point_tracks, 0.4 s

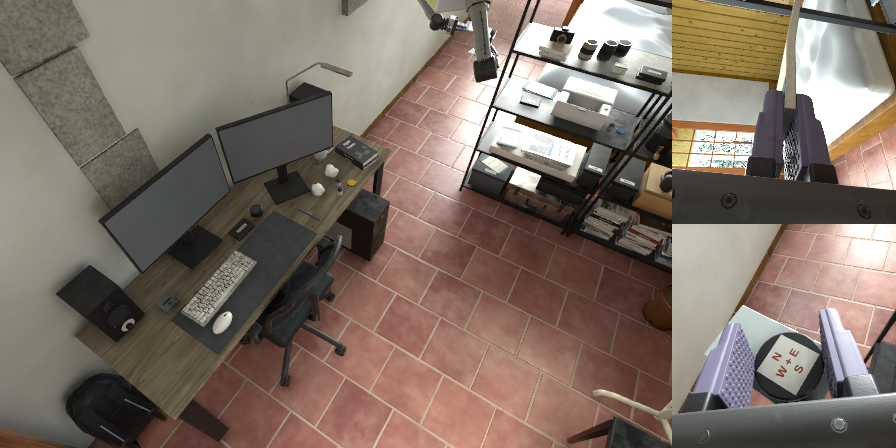R 822 -982 2225, 11 -50 86, 99 9 -8, 48. L 781 -1196 2403, 97 22 -7, -8 58 81, 7. Base. Camera 2317, -1 -60 -80
0: (485.5, 51.5, 2.122)
1: (474.7, 48.6, 2.228)
2: (487.0, 49.2, 2.223)
10: (443.7, 22.9, 2.411)
11: (462.5, 28.7, 2.413)
12: (464.0, 24.4, 2.392)
base: (0.000, 0.000, 0.000)

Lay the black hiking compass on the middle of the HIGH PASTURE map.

0: (486.7, 47.7, 2.106)
1: (476.3, 45.0, 2.211)
2: (487.6, 45.6, 2.207)
10: (444.6, 19.5, 2.394)
11: (463.7, 24.8, 2.393)
12: (464.8, 21.5, 2.377)
